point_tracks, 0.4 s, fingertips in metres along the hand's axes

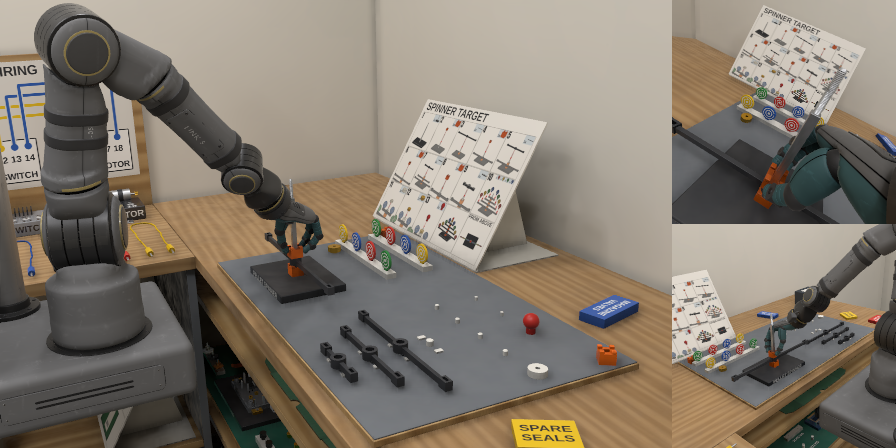R -72 40 1288, -11 79 61, 93 -14 34, 21, tips 13 22 105, 21 55 106, 6 56 105. Base. Camera 487, -4 -96 -29
0: (299.7, 190.5, 1.214)
1: (283.4, 247.4, 1.280)
2: (305.5, 243.9, 1.295)
3 thumb: (0.013, 0.022, 0.105)
4 index: (0.021, 0.055, 0.106)
5 middle: (0.006, 0.056, 0.105)
base: (0.000, 0.000, 0.000)

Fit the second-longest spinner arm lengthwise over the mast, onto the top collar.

0: (299.6, 190.6, 1.214)
1: (280.4, 247.9, 1.279)
2: (308.0, 243.5, 1.296)
3 thumb: (0.013, 0.017, 0.105)
4 index: (0.021, 0.061, 0.106)
5 middle: (0.006, 0.060, 0.105)
